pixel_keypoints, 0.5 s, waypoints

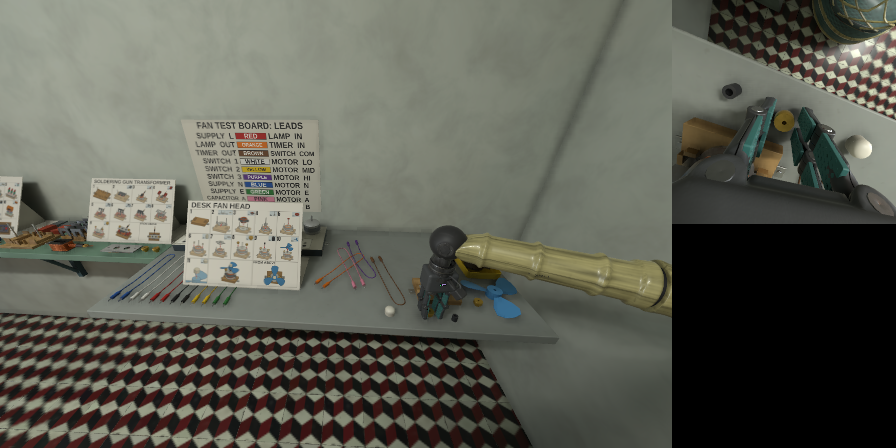R 282 252 669, 0 89 45, -100 1 -2, 32. Base. Camera 559, 0 -89 -46

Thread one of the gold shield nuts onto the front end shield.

R601577500598624500587624500 B500500500
